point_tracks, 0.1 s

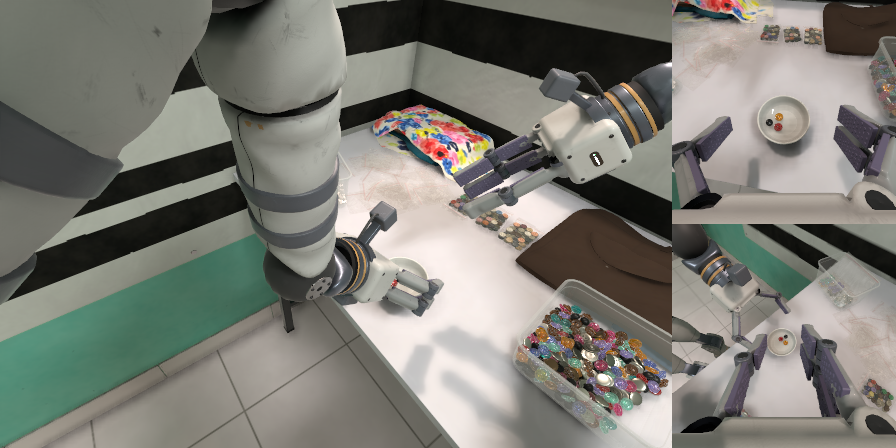R 181 -40 432, -71 43 56, 17 -66 73, 43. L 92 67 512, 55 12 83, 69 48 -53, 120. Camera 465, 0 -74 -67
0: (579.7, 138.2, 0.365)
1: (479.2, 207.1, 0.408)
2: (472.6, 177.8, 0.455)
10: (356.2, 265.6, 0.413)
11: (434.4, 294.3, 0.475)
12: (361.7, 243.3, 0.550)

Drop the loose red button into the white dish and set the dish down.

0: (579.9, 138.1, 0.364)
1: (480.9, 214.7, 0.398)
2: (471.3, 171.9, 0.465)
10: (347.5, 255.9, 0.386)
11: (431.7, 287.9, 0.447)
12: (355.5, 235.1, 0.522)
